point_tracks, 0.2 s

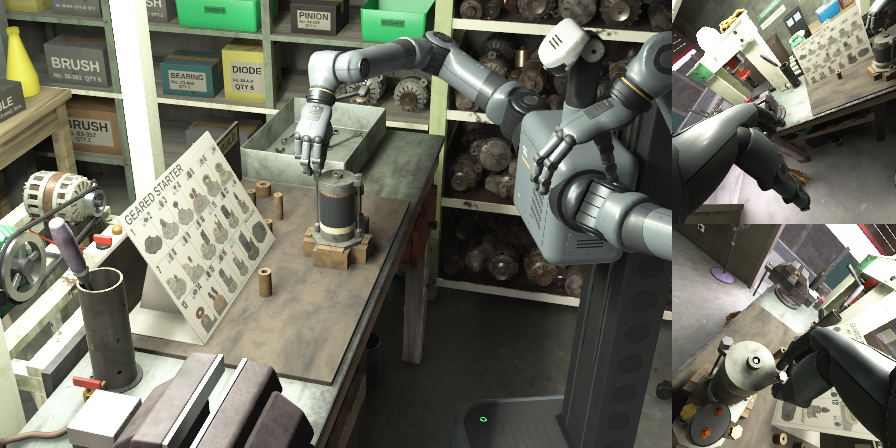R -41 -126 1885, -2 89 46, -34 43 -84, 19, tips 16 29 124, 25 65 124, 6 65 124, -13 40 66. L 373 -74 1335, 1 87 49, 100 -5 7, 96, tips 17 13 122, 29 -106 123, 6 -107 125, -18 -107 121. Base. Camera 1848, -1 -87 -49
0: (317.0, 114.4, 1.830)
1: (319.7, 162.6, 1.902)
2: (313.3, 169.3, 1.869)
3: (0.016, 0.029, 0.124)
4: (0.025, 0.065, 0.124)
5: (0.006, 0.065, 0.124)
6: (-0.013, 0.040, 0.066)
10: (584.6, 103.3, 1.277)
11: (610.6, 174.0, 1.339)
12: (537.9, 177.4, 1.332)
13: (0.017, 0.013, 0.122)
14: (0.029, -0.106, 0.123)
15: (0.006, -0.107, 0.125)
16: (-0.018, -0.107, 0.121)
base: (0.000, 0.000, 0.000)

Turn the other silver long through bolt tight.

0: (314.8, 114.1, 1.830)
1: (314.9, 162.2, 1.902)
2: (316.5, 169.3, 1.867)
3: (0.016, 0.028, 0.124)
6: (-0.013, 0.040, 0.067)
10: (584.4, 103.5, 1.277)
11: (610.5, 174.1, 1.339)
12: (537.8, 177.5, 1.331)
